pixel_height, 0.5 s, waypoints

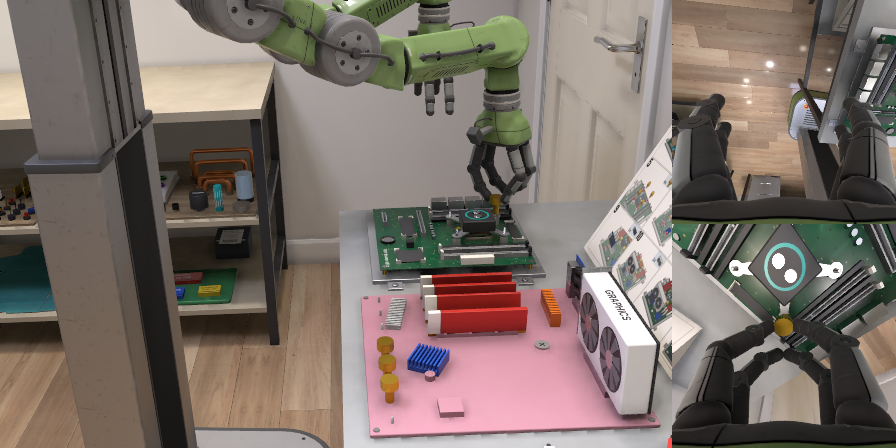R 265 520 1279, 4 100 -1, -74 4 67, 17, tips 18 -17 146, 18 16 147, -18 6 143, -18 -8 144. L 174 420 1534, 0 100 0, 6 0 -100, 126, tips 18 74 147, 18 -74 147, -18 -74 147, -18 74 147. Base. Camera 588, -2 41 91, 100 4 0

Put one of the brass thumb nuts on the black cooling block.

R506194069503632499485t500507497i500488496m500499499r500501499 L432097168 B500500500
